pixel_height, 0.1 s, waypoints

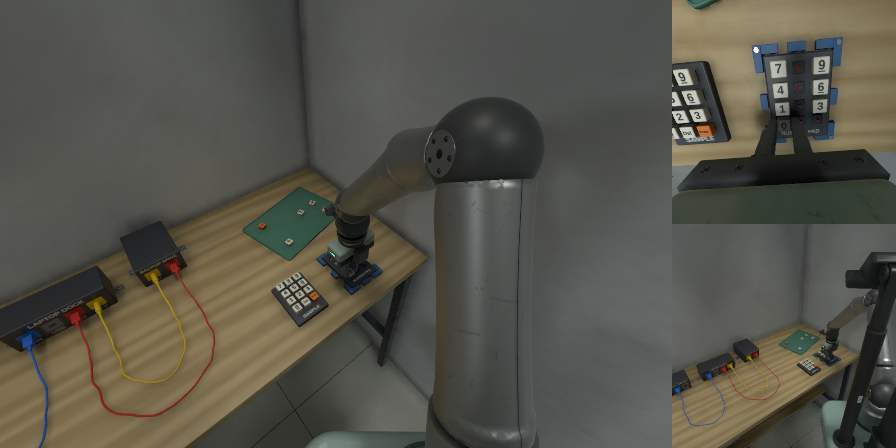R 36 646 481, 0 100 0, 77 0 64, 20. Base. Head 0 45. Camera 682, 0 71 71, 100 0 0

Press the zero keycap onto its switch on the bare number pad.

R349269037500500500517 B499500500 E501499
